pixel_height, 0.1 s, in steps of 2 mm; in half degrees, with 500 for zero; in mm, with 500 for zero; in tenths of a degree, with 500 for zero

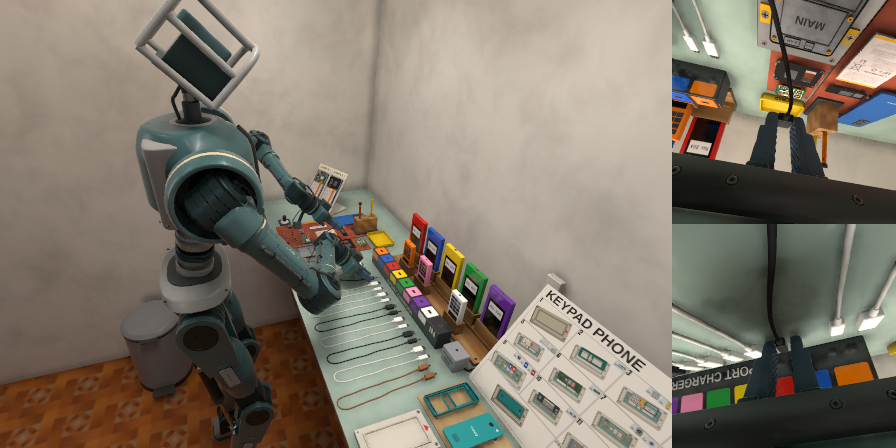R 128 769 970, 69 71 15, -22 1 98, 15. L 19 673 1139, 66 71 23, -33 0 94, 15. Base. Camera 1584, 1 51 86, 100 -3 0

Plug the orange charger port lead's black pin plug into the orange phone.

R367275406500500500501 L335224456500500500485 B500500500
